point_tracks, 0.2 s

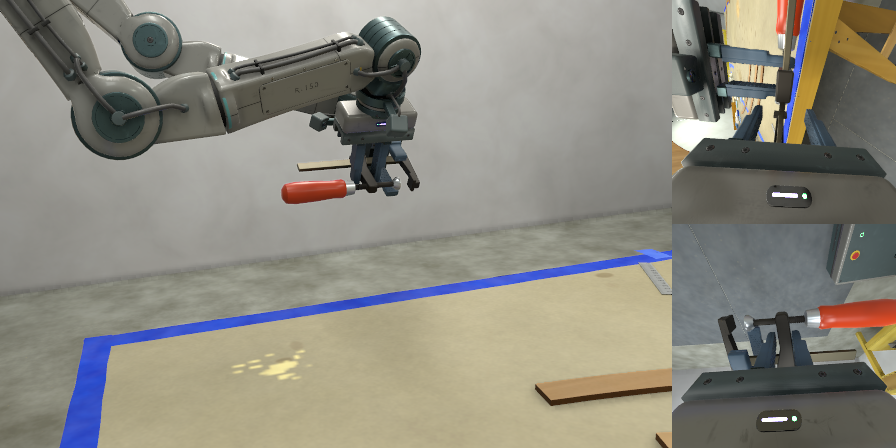R 46 -79 1002, -12 75 66, -95 11 -29, 22. L 93 -82 1025, 29 66 -69, -13 74 66, 60. Camera 330, -5 -96 -26
0: (376.7, 105.8, 0.923)
1: (377.1, 171.3, 1.008)
2: (351.9, 173.7, 0.996)
10: (368.4, 129.1, 1.108)
11: (388.6, 190.7, 1.051)
12: (397.9, 150.8, 0.999)

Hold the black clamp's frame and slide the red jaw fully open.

0: (376.7, 104.7, 0.923)
1: (370.5, 170.9, 1.005)
2: (358.2, 172.0, 0.999)
10: (368.4, 129.2, 1.108)
11: (390.9, 181.1, 1.038)
12: (395.5, 161.3, 1.012)
